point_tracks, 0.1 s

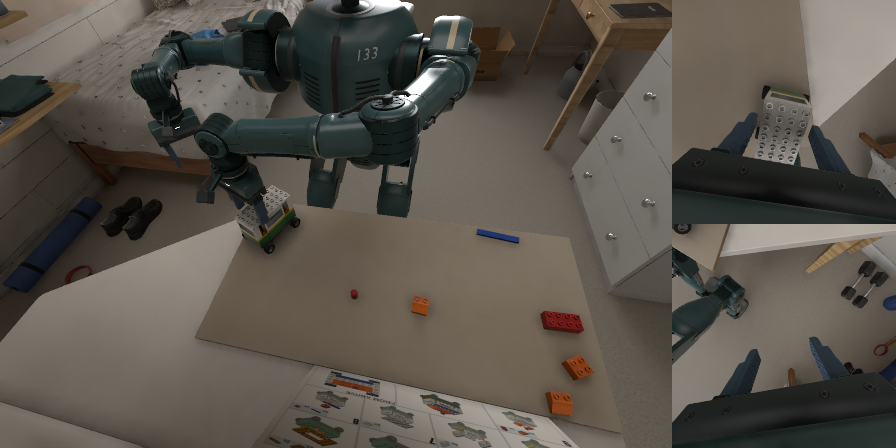R -390 -183 837, 7 61 79, -84 46 -28, 69. L -196 -30 709, 7 61 79, -79 -45 41, 72. Base. Camera 653, -7 -61 -79
0: (170.4, 117.5, 0.743)
1: (207.9, 149.8, 0.849)
2: (176.2, 162.8, 0.825)
10: (233.2, 171.5, 0.615)
11: (237.2, 201.6, 0.728)
12: (264.2, 218.6, 0.690)
base: (0.000, 0.000, 0.000)

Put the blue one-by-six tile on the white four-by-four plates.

0: (170.4, 117.5, 0.742)
1: (207.9, 149.8, 0.849)
2: (176.2, 162.8, 0.825)
10: (237.9, 165.5, 0.599)
11: (241.5, 197.0, 0.713)
12: (268.8, 214.6, 0.674)
